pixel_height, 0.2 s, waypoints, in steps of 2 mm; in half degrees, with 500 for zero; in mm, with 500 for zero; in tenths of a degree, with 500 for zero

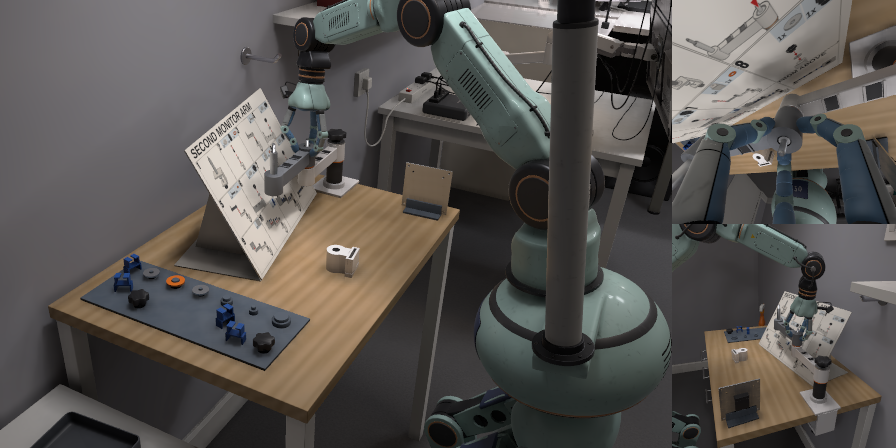R -44 578 1421, -5 98 -18, 97 9 21, 31, tips 0 -20 146, 20 13 145, -23 14 147. Base. Camera 1529, 2 48 88, 100 -5 0

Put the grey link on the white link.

R304147475500500500486t500506497i493496498m512494495
